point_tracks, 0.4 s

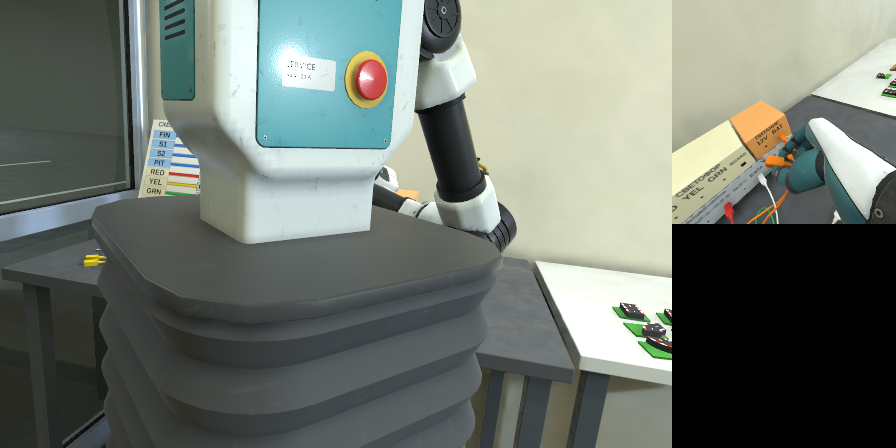R 78 -75 1134, -30 41 86, 94 -1 33, 4, tips 17 34 124, 15 60 125, 7 45 62, -10 43 56, -22 42 51. Base. Camera 395, 6 -97 -23
0: (386.7, 166.6, 1.031)
1: (362.7, 192.0, 1.130)
2: (371.7, 192.1, 1.138)
3: (0.017, 0.034, 0.124)
4: (0.015, 0.060, 0.125)
5: (0.007, 0.045, 0.062)
6: (-0.010, 0.043, 0.056)
7: (-0.022, 0.042, 0.051)
base: (0.000, 0.000, 0.000)

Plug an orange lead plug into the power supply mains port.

0: (389.0, 166.7, 1.029)
1: (365.5, 192.1, 1.129)
2: (373.1, 192.2, 1.136)
3: (0.017, 0.046, 0.120)
4: (0.018, 0.048, 0.121)
7: (-0.021, 0.041, 0.052)
base: (0.017, 0.016, -0.029)
